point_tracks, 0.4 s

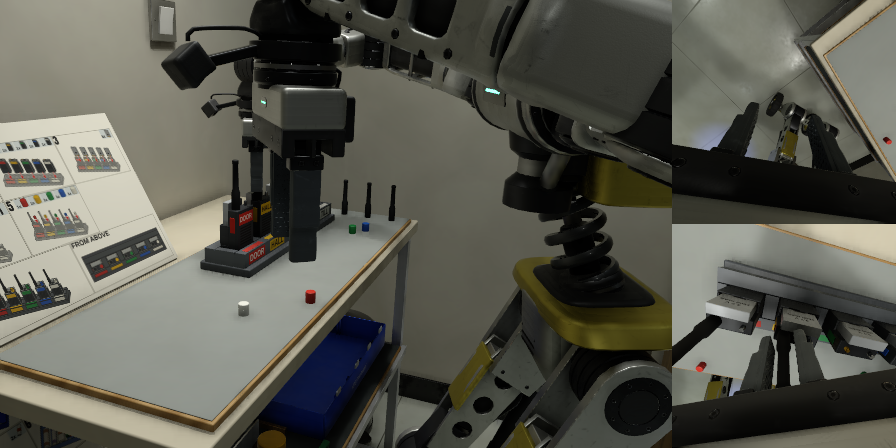R -145 -75 1039, -4 96 28, -10 -28 95, 23. L -36 8 468, -4 96 28, -32 -28 91, 54. Base. Camera 1180, 4 -96 -28
0: (255.6, 116.2, 1.006)
1: (255.5, 184.8, 1.019)
2: (256.2, 179.8, 1.060)
10: (294.2, 83.7, 0.434)
11: (281.0, 220.3, 0.501)
12: (303.3, 247.2, 0.434)
base: (0.000, 0.000, 0.000)

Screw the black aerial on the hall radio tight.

0: (256.0, 116.1, 1.004)
1: (265.3, 184.0, 1.027)
2: (246.5, 180.7, 1.047)
10: (294.2, 83.6, 0.434)
11: (281.0, 220.3, 0.501)
12: (303.3, 247.1, 0.434)
